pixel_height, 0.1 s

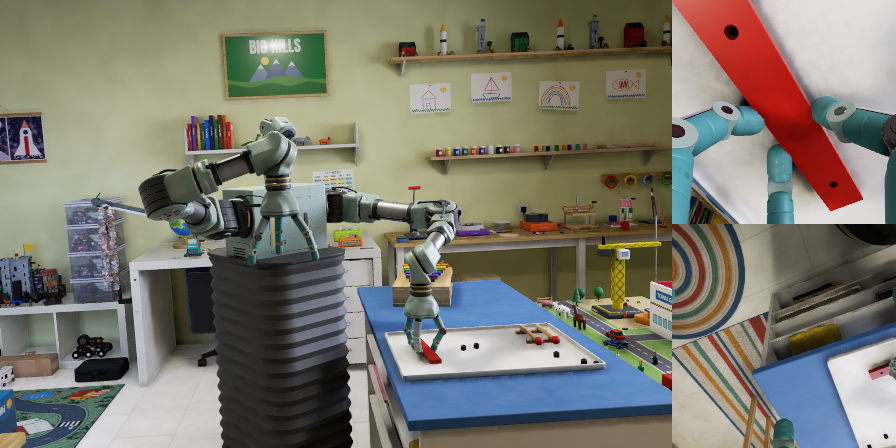R -136 226 1442, 0 100 0, 77 0 64, 142, tips 0 -82 147, 71 41 147, -71 41 147. L 211 537 1661, 0 100 0, 99 0 15, 32, tips 0 29 146, 17 -13 144, -17 -13 144. Base. Camera 557, -1 11 99, 100 5 0

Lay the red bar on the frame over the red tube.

R281253331500500500500 L422347019500500500485t500488496i496507497m505507497 B500500500
